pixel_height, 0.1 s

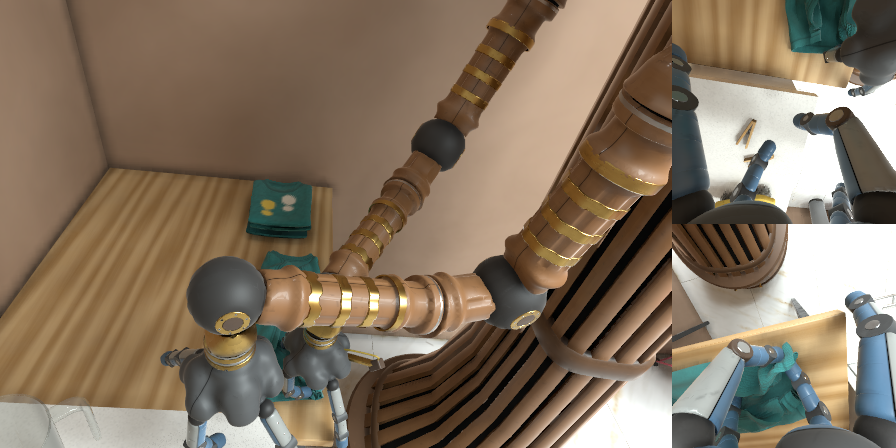R 47 814 462, 0 100 1, -85 0 -52, 4, tips 0 -13 174, 116 0 177, 0 10 172, -119 0 175. L -74 644 308, 0 100 0, 58 0 81, 43, tips 0 32 179, 146 0 157, 0 -31 179, -140 0 163. Camera 827, 7 63 77, 99 -12 0

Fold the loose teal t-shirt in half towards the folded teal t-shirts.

R311389011499500500496t500503498i500500500m500495497r502500501 L234420184500500500501t500500500i500500500m500500500r494500494
